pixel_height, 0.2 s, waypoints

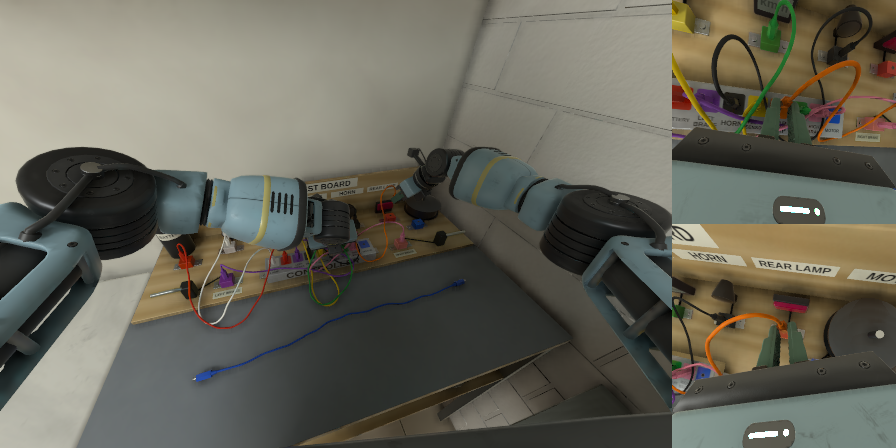R 202 410 622, -34 81 48, 79 -3 61, 12. L -11 443 446, -1 82 57, 98 -11 18, 12. Base. Head -4 40. Camera 523, 0 64 77, 100 0 0

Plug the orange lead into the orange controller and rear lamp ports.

R394204086501502504488 L332244077500500500488 B500500500 E500499
